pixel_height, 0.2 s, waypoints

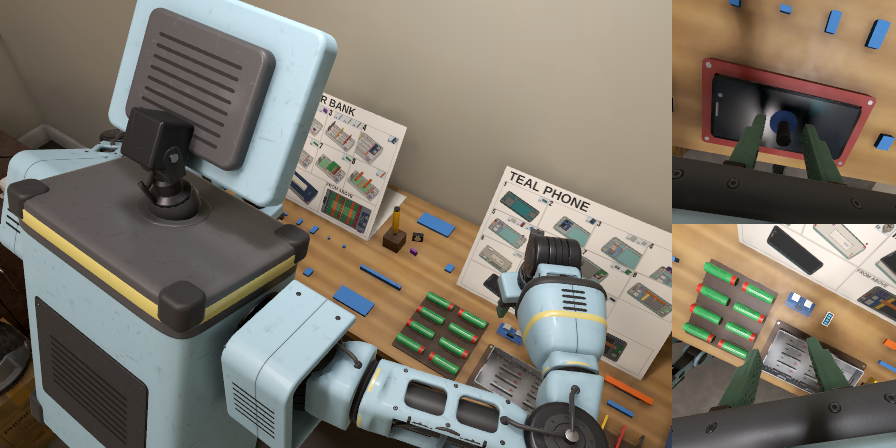R 333 899 584, 0 98 19, 100 -2 7, 50. L -189 1032 892, 0 100 0, 81 0 -59, 40. Base. Camera 1075, -1 75 67, 100 1 0

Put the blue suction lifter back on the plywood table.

R516309175 L263234041500500500460 B500500500
